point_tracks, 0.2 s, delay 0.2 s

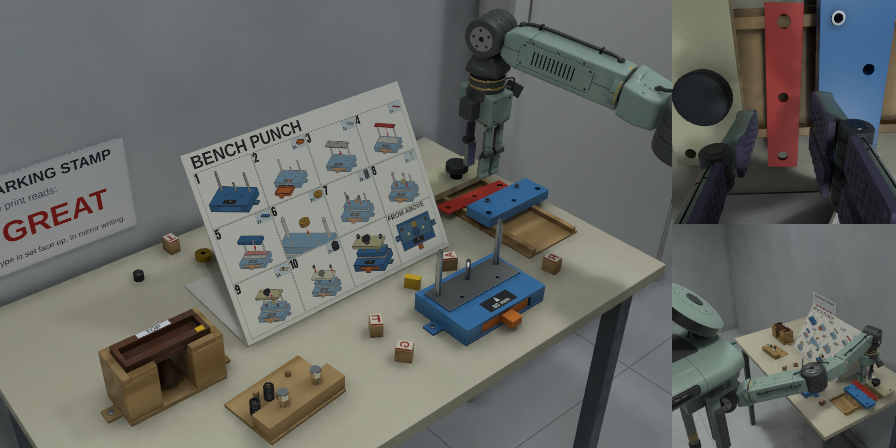R 262 -115 1548, 1 83 55, 58 45 -68, 36. Base. Camera 1657, -1 -83 -55
0: (483.8, 100.6, 1.482)
1: (467.4, 154.4, 1.567)
2: (488.6, 166.4, 1.529)
base: (0.000, 0.000, 0.000)

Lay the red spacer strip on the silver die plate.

0: (481.2, 111.1, 1.494)
1: (465.1, 163.8, 1.579)
2: (486.0, 176.0, 1.541)
